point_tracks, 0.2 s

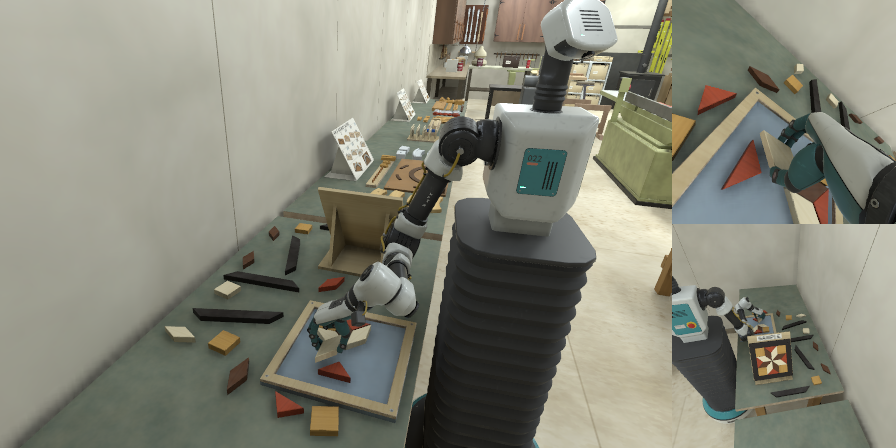R -16 293 962, -2 90 44, -96 -14 26, 36, tips 15 22 124, 23 72 126, 7 73 125, -10 42 56, -22 42 51. Base. Camera 745, 1 -90 -43
0: (329.1, 304.1, 0.909)
1: (339.6, 347.1, 0.954)
2: (317.6, 341.9, 0.969)
3: (0.015, 0.022, 0.124)
4: (0.023, 0.072, 0.126)
5: (0.007, 0.073, 0.125)
6: (-0.010, 0.042, 0.056)
7: (-0.022, 0.042, 0.051)
base: (0.000, 0.000, 0.000)

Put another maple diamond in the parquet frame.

0: (329.7, 304.2, 0.910)
1: (337.3, 346.5, 0.957)
2: (321.3, 342.7, 0.968)
3: (0.016, 0.035, 0.121)
4: (0.023, 0.065, 0.124)
5: (0.006, 0.066, 0.123)
7: (-0.021, 0.041, 0.052)
